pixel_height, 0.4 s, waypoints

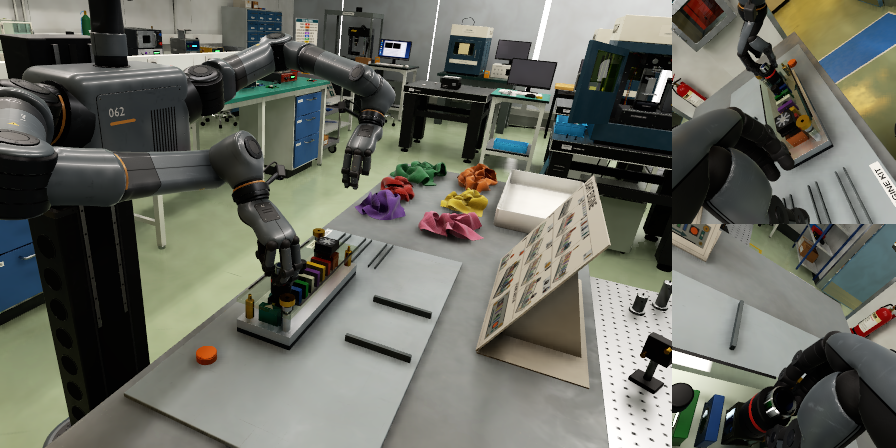R -74 424 729, -1 100 -1, 67 0 -74, 22, tips 14 27 123, 26 71 125, 6 60 122, -14 43 56. L 70 355 1090, 0 100 0, 28 0 96, 38, tips 17 -19 123, 26 -74 124, 6 -74 125, -13 -40 67. Base. Camera 545, 3 40 92, 100 -7 0

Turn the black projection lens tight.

R279271122500500500502t500499500i500501500m500502500r500500500 L354179189500501500500t500500500i501500500m500500500r500499499 B500500500
